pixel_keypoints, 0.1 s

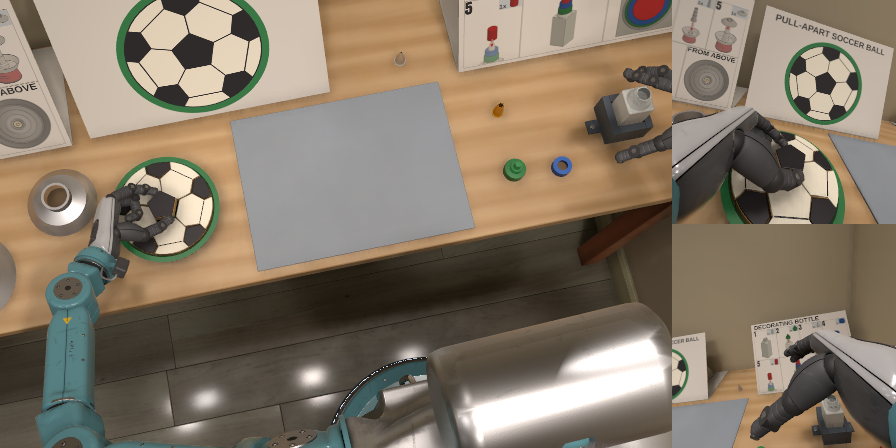R 407 -151 1154, -78 -5 62, 15 -98 11, 96, tips 15 -12 123, 21 106 124, 4 106 125. L -290 -29 1356, 72 -25 65, 50 84 -22, 24, tips 15 -19 124, 15 -73 125, 6 -44 66. Base. Camera 1352, 0 -25 -97

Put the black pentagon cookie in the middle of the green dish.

R871332500 L257499501327483503318460500t500495499i501505499m500500501
